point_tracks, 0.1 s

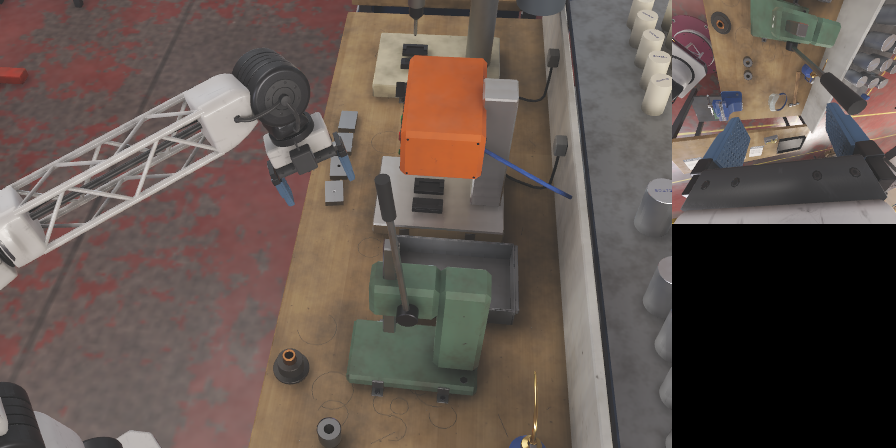R -29 -69 1183, 35 68 64, 92 -38 -9, 94. Camera 1502, -5 -66 -75
0: (287.6, 122.4, 1.106)
1: (284.2, 194.0, 1.188)
2: (349.6, 166.3, 1.178)

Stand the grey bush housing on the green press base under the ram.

0: (271.6, 140.0, 1.128)
1: (272.9, 199.1, 1.228)
2: (336.3, 182.3, 1.193)
